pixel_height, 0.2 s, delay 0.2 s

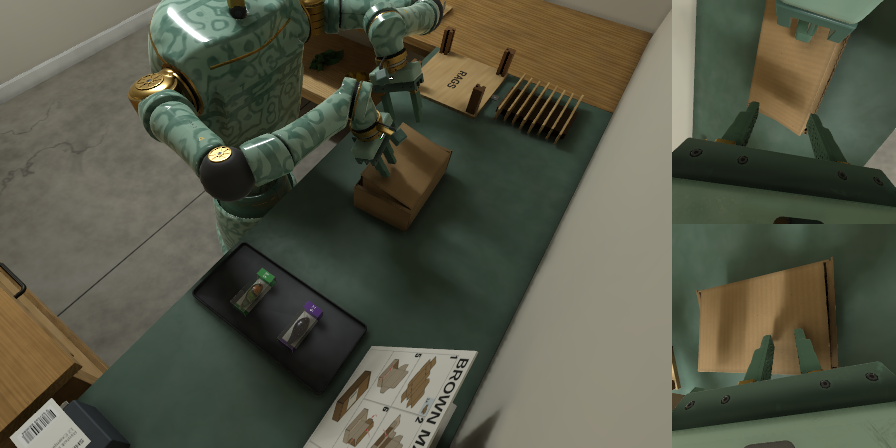R 123 692 641, 42 91 1, -44 22 -87, 28. L 167 641 754, 31 90 -30, -79 42 45, 63. Base. Camera 817, 0 82 57, 100 0 0

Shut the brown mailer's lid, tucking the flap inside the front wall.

R385173096507500509500 L421114173496505533500 B500500500
